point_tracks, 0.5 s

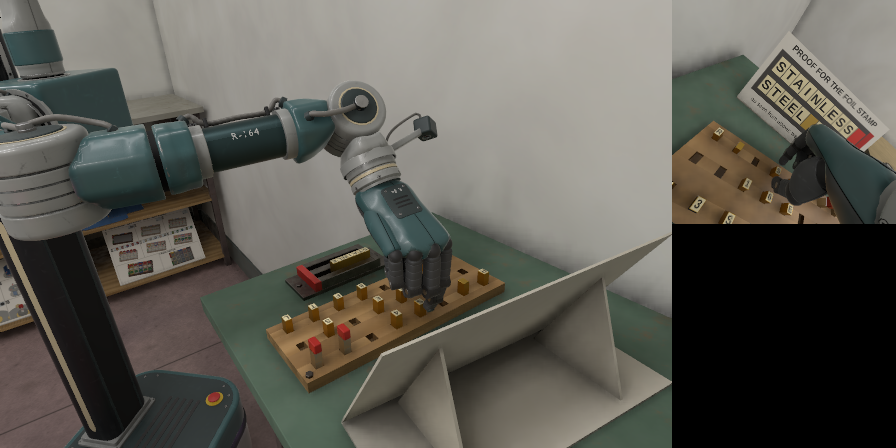R 100 83 530, 9 90 43, 51 33 -79, 9, tips 14 30 125, 15 63 126, 6 44 74, -10 41 66, -21 39 59. Camera 353, -9 -90 -43
0: (417.8, 200.3, 0.478)
1: (410.8, 287.7, 0.541)
2: (426.7, 298.5, 0.519)
3: (0.014, 0.030, 0.125)
4: (0.015, 0.063, 0.126)
5: (0.006, 0.044, 0.074)
6: (-0.010, 0.041, 0.066)
7: (-0.021, 0.039, 0.059)

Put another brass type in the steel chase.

0: (417.5, 207.8, 0.482)
1: (411.6, 294.3, 0.544)
2: (426.1, 304.4, 0.523)
3: (0.015, 0.033, 0.125)
4: (0.016, 0.061, 0.126)
5: (0.006, 0.044, 0.073)
